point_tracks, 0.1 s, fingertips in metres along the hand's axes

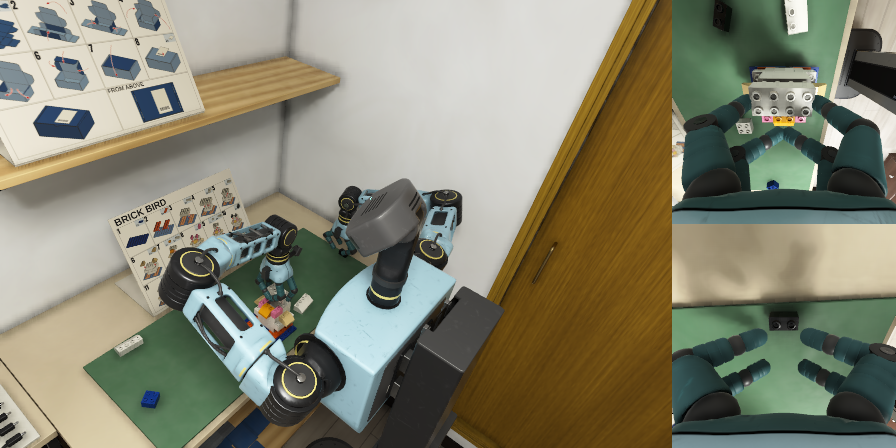R 18 95 1544, -13 79 59, 76 46 -45, 28, tips 19 -22 109, 19 22 109, -19 22 109, -19 -22 109. L -169 193 1210, -14 79 59, 78 46 -43, 57, tips 19 34 130, 19 -38 131, -19 -6 124, -19 5 124. Base. Camera 1027, 14 -79 -59
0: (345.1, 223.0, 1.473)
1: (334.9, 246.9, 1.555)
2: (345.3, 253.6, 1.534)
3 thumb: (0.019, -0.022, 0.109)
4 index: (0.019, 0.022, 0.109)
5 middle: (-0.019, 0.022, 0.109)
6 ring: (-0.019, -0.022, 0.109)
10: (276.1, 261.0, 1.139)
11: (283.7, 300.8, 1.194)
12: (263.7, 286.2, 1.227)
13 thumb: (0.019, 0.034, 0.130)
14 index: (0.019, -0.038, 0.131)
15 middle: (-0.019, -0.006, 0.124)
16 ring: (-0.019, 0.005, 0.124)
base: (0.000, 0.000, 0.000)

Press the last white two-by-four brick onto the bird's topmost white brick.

0: (345.4, 223.0, 1.474)
1: (335.0, 246.8, 1.555)
2: (345.6, 253.6, 1.534)
5 middle: (-0.019, 0.021, 0.108)
10: (276.4, 261.3, 1.140)
11: (282.1, 299.7, 1.198)
12: (265.9, 287.8, 1.224)
13 thumb: (0.019, 0.003, 0.121)
14 index: (0.019, 0.009, 0.114)
15 middle: (-0.019, 0.006, 0.117)
16 ring: (-0.019, -0.007, 0.117)
